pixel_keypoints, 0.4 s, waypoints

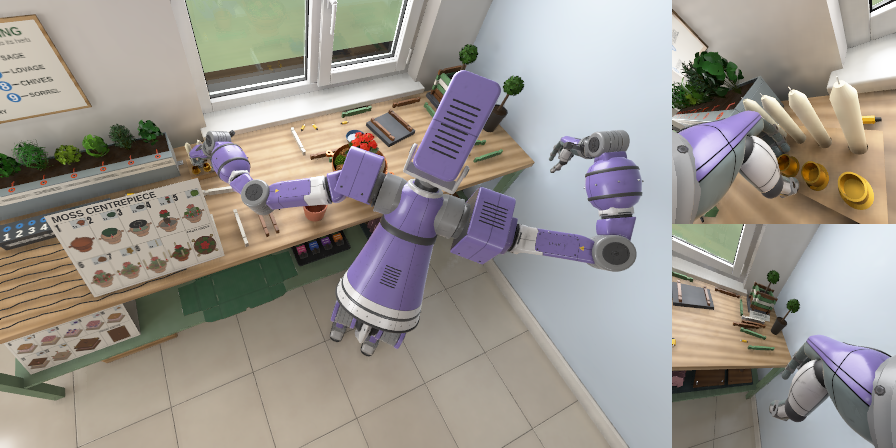R 714 -200 1141, -9 53 85, 23 -82 53, 22, tips 15 21 124, 15 73 125, 6 43 74, -10 40 66. L -521 -236 1399, -9 53 84, 93 35 -12, 40, tips 15 -19 124, 23 -74 125, 6 -75 125, -10 -40 66. Base. Camera 1947, 9 -53 -84

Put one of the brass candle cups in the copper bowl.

R739368500715413502714403498t500500500i500500500m500500500r500500499 L364379500375414500365409499t500493500i500508500m500508500r500500500 B500500500
